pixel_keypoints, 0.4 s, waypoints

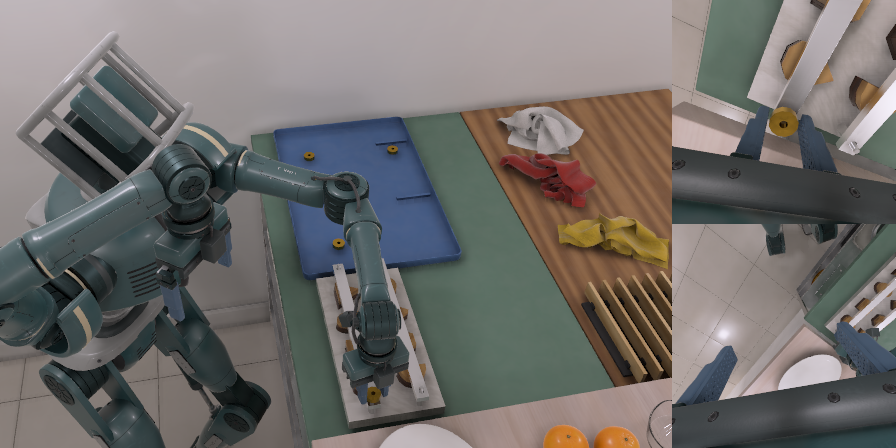R -199 89 1074, 0 73 68, 47 -60 65, 110. L 69 314 1356, -1 74 68, 92 -25 29, 33. Base. Camera 1239, 0 -73 -68

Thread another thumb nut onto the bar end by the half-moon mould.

R355499500 L539688500551739501521754499 B500500500
